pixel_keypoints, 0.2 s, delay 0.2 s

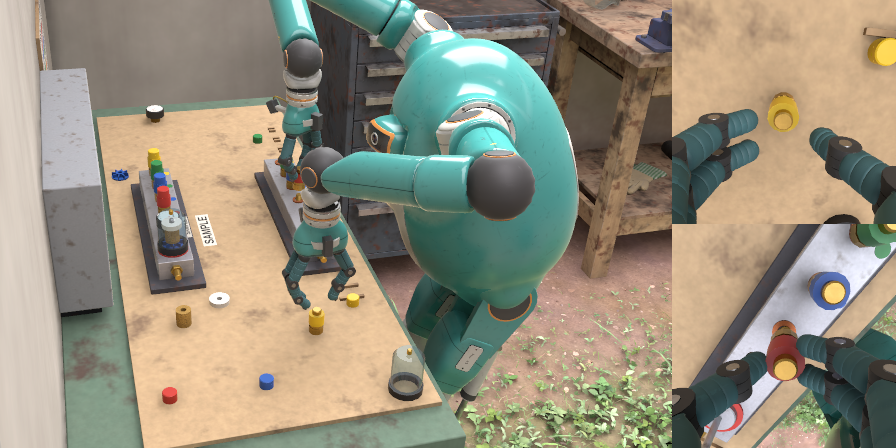R -73 -108 1797, -5 85 52, 56 -41 72, 18, tips 0 -19 145, 12 16 146, -12 16 146. L -30 118 1512, -5 86 52, 94 -13 30, 34, tips 0 26 146, 12 -26 147, -12 -25 146. Base. Camera 973, 5 -85 -52

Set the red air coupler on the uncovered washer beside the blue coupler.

R465344504459429506466423500t500510496i500492497m500492497 L484513500t500500500i500500500m500501500
